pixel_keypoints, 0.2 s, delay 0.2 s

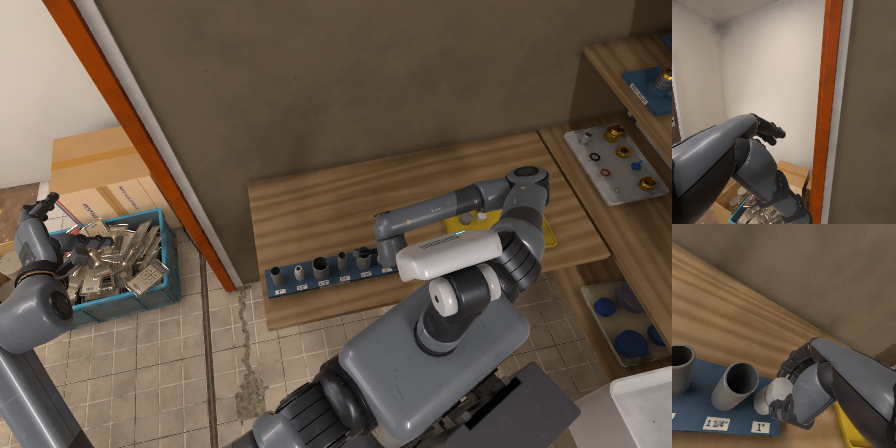R 142 73 1258, 2 51 86, 15 -85 50, 31, tips 17 23 123, 26 70 125, 6 71 124, -14 42 56. L -452 -2 752, 14 -28 95, 81 58 5, 96, tips 17 13 122, 29 -106 123, 6 -107 125, -18 -107 121. Camera 1208, -2 -51 -86

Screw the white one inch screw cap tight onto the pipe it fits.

R550507498546546502547529495t504534488i498482495m500482493r500500500 L186530500
